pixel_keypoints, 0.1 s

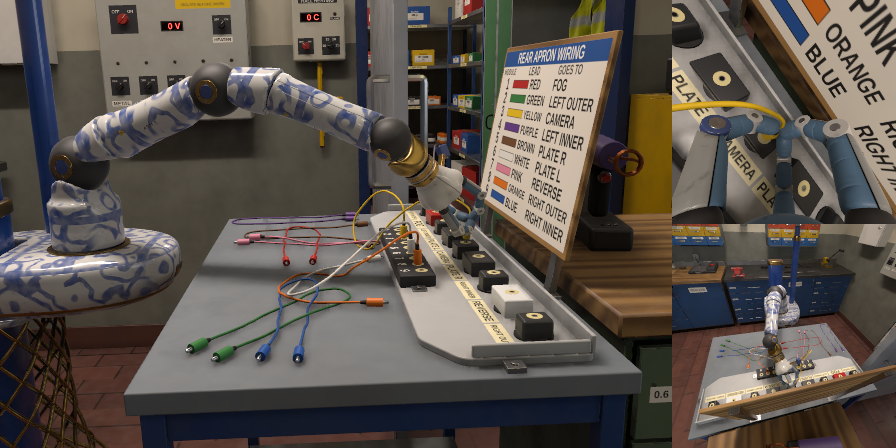R 262 -5 1205, 67 56 49, 51 13 -85, 3, tips 0 -14 132, 2 2 133, -10 6 132. Base. Camera 1203, -3 -97 -22

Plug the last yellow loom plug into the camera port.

R597435497628495494634498498t500502499i497497498m502499499 B500500500
